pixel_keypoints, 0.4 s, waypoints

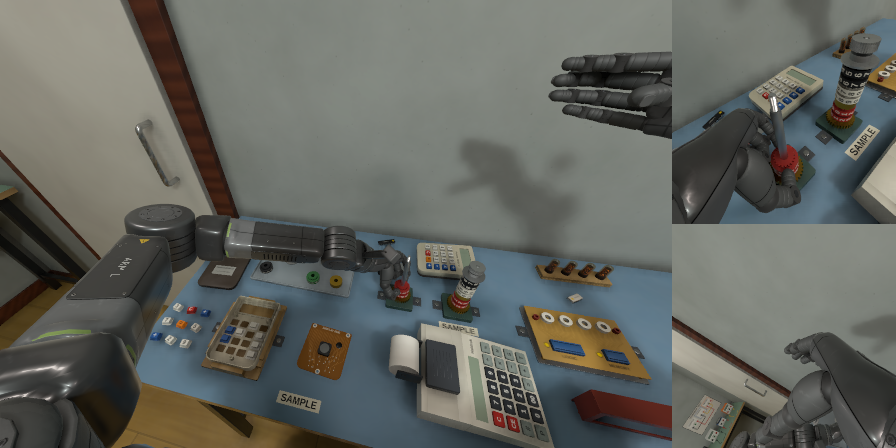R 264 -142 251, -98 -7 16, 17 -64 75, 96, tips 15 -12 123, 21 106 124, 4 106 125, -13 107 122, -28 104 102. L 160 155 614, 42 84 33, -59 53 -60, 19, tips 17 -23 107, 17 -69 108, 6 -45 63, -10 -44 56, -22 -42 51. Camera 568, -2 -76 -65

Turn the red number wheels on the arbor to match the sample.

R888282499807309499733269499 L547534500560605497569585504t500503500i500497500m500501500r500500500l500500500
